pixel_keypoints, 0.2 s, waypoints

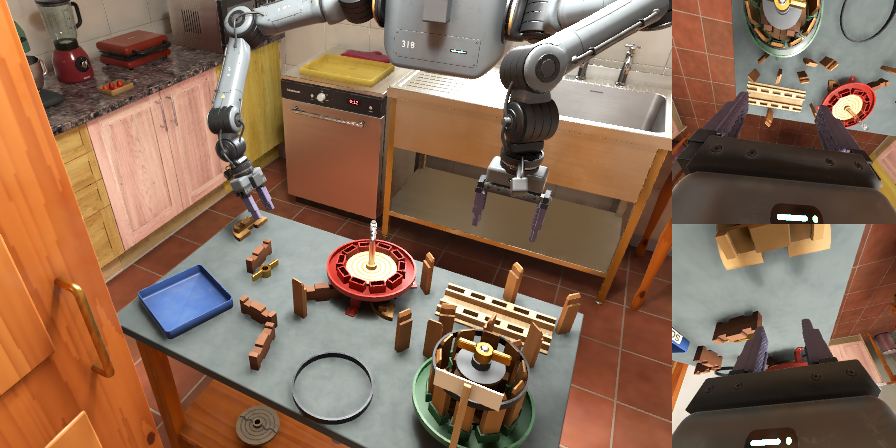R -220 -40 1502, 40 86 31, 52 -49 70, 49. L 315 1 929, 0 82 58, -88 -27 39, 94. Base. Camera 1731, 0 -82 -58

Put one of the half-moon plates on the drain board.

R397420518405481520421465519 L680415500
